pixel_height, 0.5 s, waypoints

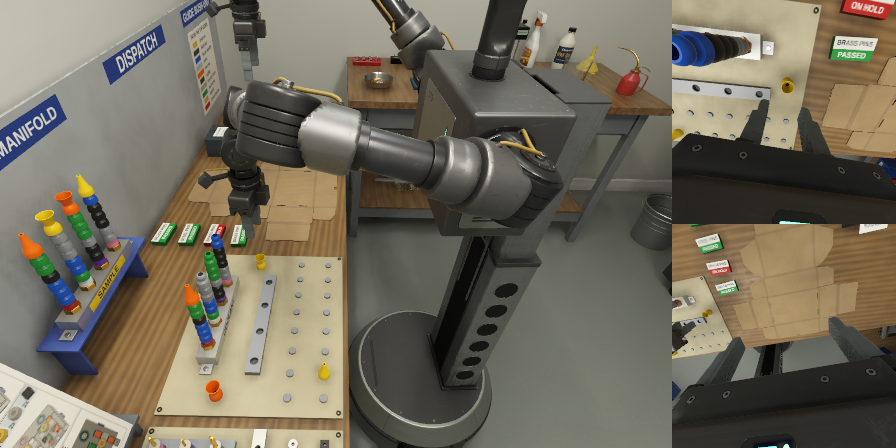R -214 331 1016, 0 100 0, -4 0 100, 110. L -183 579 666, 0 100 -1, 14 1 99, 39. Base. Camera 726, 1 65 76, 100 -2 0

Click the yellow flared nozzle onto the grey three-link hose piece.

R251067395 L259257033500486500500 B500500500
